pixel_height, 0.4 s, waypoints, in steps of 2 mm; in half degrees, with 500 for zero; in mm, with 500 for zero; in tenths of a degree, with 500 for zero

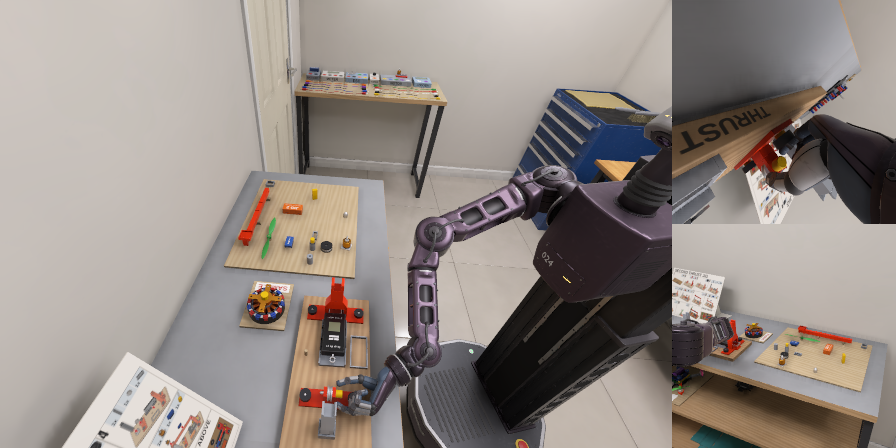R 41 708 252, -99 7 9, -6 34 -94, 16, tips 13 19 105, 13 59 106, 5 36 62, -8 35 54, -17 32 49. Base. Camera 1614, 3 66 75, 100 -4 0

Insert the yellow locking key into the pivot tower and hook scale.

R347394453500500500499t500501500i499500500m500500500r500499501l500500501 B500500500
